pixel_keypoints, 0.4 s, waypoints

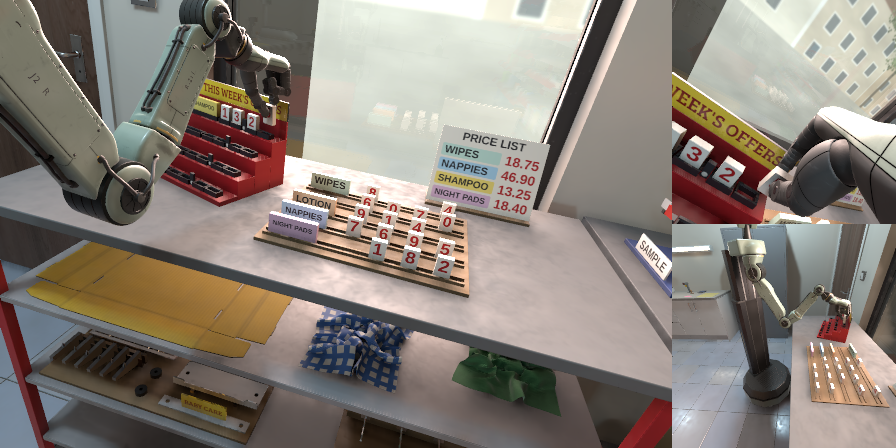R -156 -274 951, 6 73 68, 61 -57 55, 1, tips 20 41 148, 22 68 150, 8 54 77, -13 50 70. Base. Camera 1269, 14 -88 -46

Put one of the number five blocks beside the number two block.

R419247513427325515431322510t501507498i501494498m500500500r500500500 B500500500
